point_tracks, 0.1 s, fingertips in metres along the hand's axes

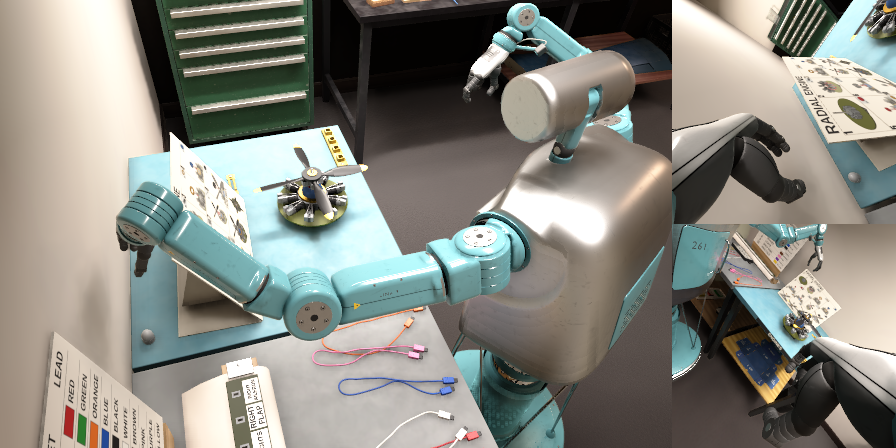R 390 -346 1387, -1 69 72, -87 35 -35, 39, tips 15 10 115, 15 84 116, 6 43 74. L -351 58 886, -31 74 60, 46 67 -58, 47, tips 15 -17 124, 21 -77 125, 4 -81 125. Base. Camera 962, 2 -69 -72
0: (487.7, 55.7, 1.301)
1: (485.9, 93.7, 1.397)
2: (469.4, 99.4, 1.377)
3 thumb: (0.015, 0.010, 0.115)
4 index: (0.015, 0.084, 0.116)
5 middle: (0.006, 0.043, 0.074)
10: (139.1, 204.0, 0.814)
11: (138.5, 270.1, 0.866)
12: (129.6, 243.1, 0.906)
13 thumb: (0.015, -0.017, 0.124)
14 index: (0.021, -0.077, 0.125)
15 middle: (0.004, -0.081, 0.125)
base: (0.000, 0.000, 0.000)

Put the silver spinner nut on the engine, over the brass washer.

0: (487.6, 55.7, 1.301)
1: (485.8, 93.8, 1.397)
2: (469.4, 99.4, 1.377)
10: (134.2, 229.3, 0.834)
11: (133.8, 291.7, 0.887)
12: (125.3, 266.3, 0.923)
13 thumb: (0.015, -0.018, 0.124)
14 index: (0.022, -0.074, 0.125)
15 middle: (0.004, -0.076, 0.125)
